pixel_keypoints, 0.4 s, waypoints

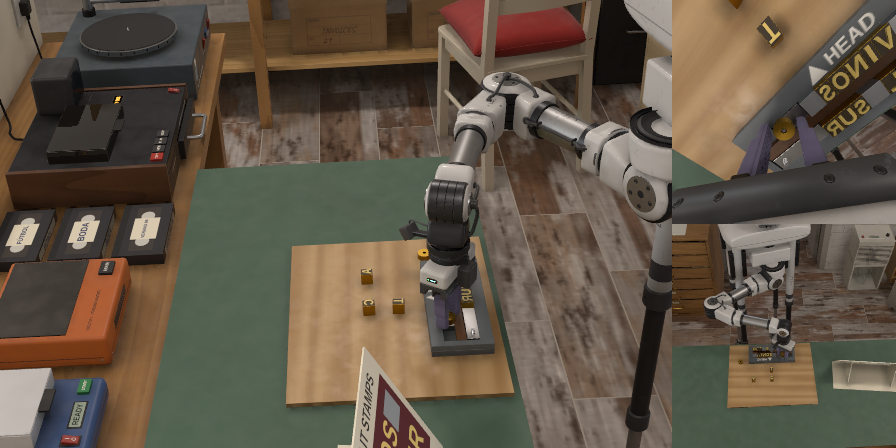R 188 151 1766, 5 83 55, 52 -49 70, 32. Base. Camera 1150, -5 -83 -55

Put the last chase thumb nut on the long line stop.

R610536496604636497616612495 B500500500
